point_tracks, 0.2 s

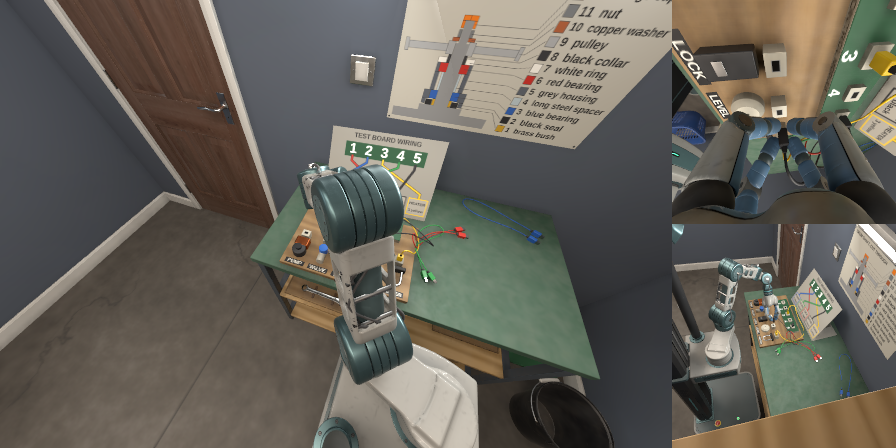R 115 55 719, 47 59 66, 82 -57 -7, 19, tips 0 -19 158, 18 0 157, 0 19 158, -20 0 158. Base. Head 20 52. Camera 706, 0 -61 -79
0: (355.6, 217.4, 0.640)
1: (365.8, 243.6, 0.720)
2: (375.9, 236.7, 0.718)
3: (0.000, -0.019, 0.158)
4: (0.018, 0.000, 0.157)
5: (0.000, 0.019, 0.158)
6: (-0.020, 0.000, 0.158)
base: (0.000, 0.000, 0.000)
head: (0.341, 0.909)

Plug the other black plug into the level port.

0: (355.3, 219.8, 0.649)
1: (367.6, 244.3, 0.727)
2: (373.9, 240.0, 0.726)
4: (0.019, 0.000, 0.157)
5: (0.000, 0.007, 0.152)
6: (-0.008, 0.000, 0.153)
